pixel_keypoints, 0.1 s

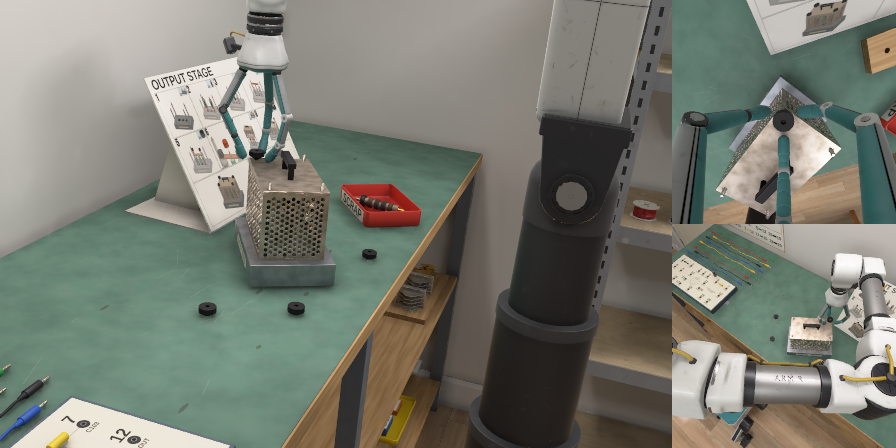R -135 -125 1369, -9 93 36, 94 -5 35, 38, tips 0 -26 200, 22 13 200, -22 12 200. Base. Camera 560, 9 -93 -36

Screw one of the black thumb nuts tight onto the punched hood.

R425288501409396489433386510t500500500i500500500m500500500
